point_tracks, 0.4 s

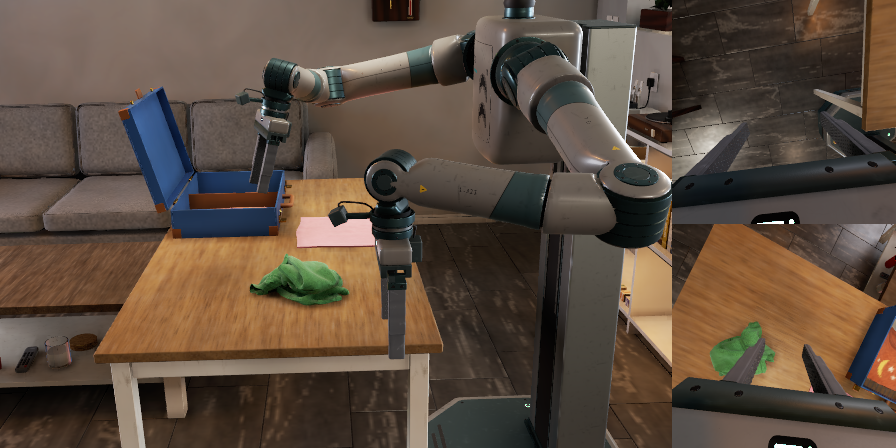R -184 -97 1765, -23 94 27, -33 -33 88, 67. L 92 172 1200, 3 95 32, -2 -32 95, 128. Base. Camera 701, -2 -95 -32
0: (268.2, 133.4, 1.733)
1: (262.3, 187.5, 1.726)
2: (253.7, 177.2, 1.803)
10: (391.4, 260.3, 1.162)
11: (387.6, 309.7, 1.270)
12: (396.0, 351.3, 1.130)
base: (0.000, 0.000, 0.000)

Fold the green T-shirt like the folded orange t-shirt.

0: (261.2, 162.4, 1.708)
1: (268.0, 216.7, 1.713)
2: (252.7, 207.9, 1.775)
10: (391.6, 260.2, 1.162)
11: (387.7, 309.7, 1.271)
12: (396.1, 351.2, 1.130)
